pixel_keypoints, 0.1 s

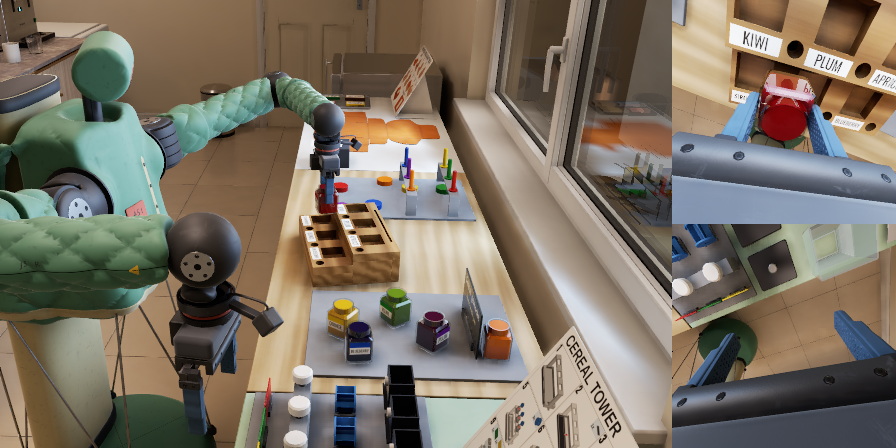R -158 218 861, -2 90 43, -17 42 -89, 110. L -25 -80 1807, -2 90 43, 21 42 -88, 56. Base. Camera 860, 2 -90 -43

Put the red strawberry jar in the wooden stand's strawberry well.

R372633500393704500360801500 L486394525488462527484448521 B500500500
